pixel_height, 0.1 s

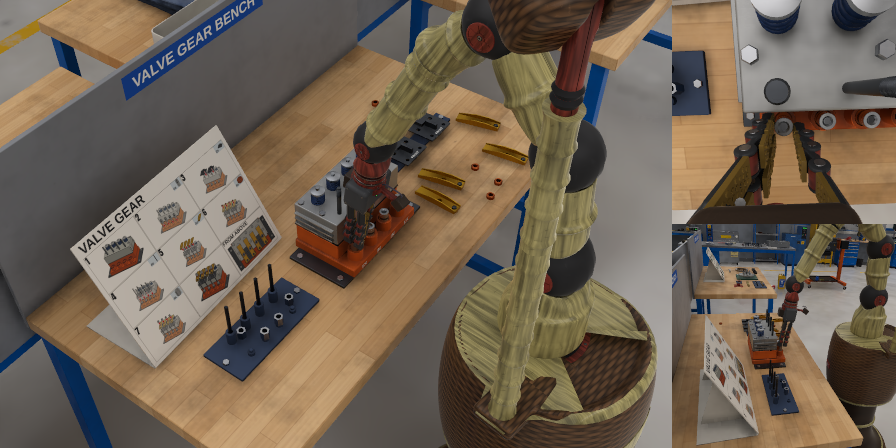R 19 1343 1259, -11 99 9, 59 0 81, 20. Base. Camera 1451, -2 72 69, 100 2 0

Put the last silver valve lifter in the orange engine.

R358234103500500500491 B500500500
